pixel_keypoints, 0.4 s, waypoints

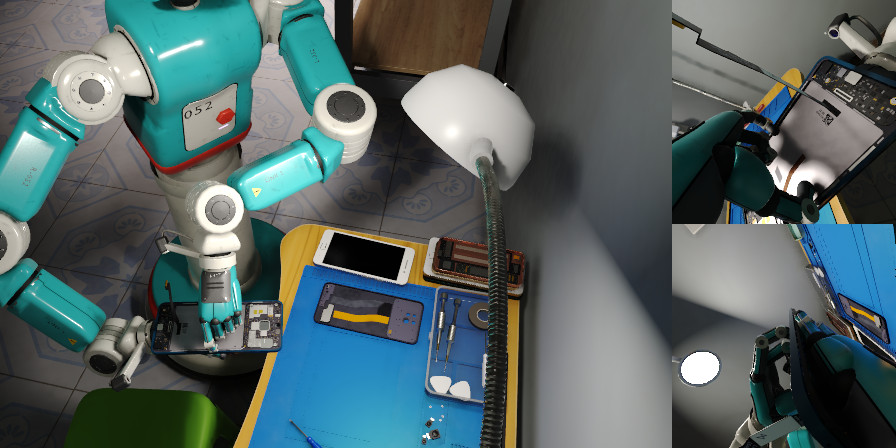R -162 115 710, 47 -57 -67, 88 28 39, 21, tips 37 69 48, 18 96 62, 3 103 65, -12 98 61, -27 83 54. L -151 133 746, 0 67 75, -5 -75 67, 31, tips 11 -3 72, 10 -59 72, 4 -29 49, -6 -27 44, -14 -25 39. Camera 782, 0 -64 -77

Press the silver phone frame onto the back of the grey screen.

R340695494353629493381639491t498499502i499496505m499495505r499495504l499497502 L365568499383628498380676502t500498501i500501503m500500500r500501500l501500500
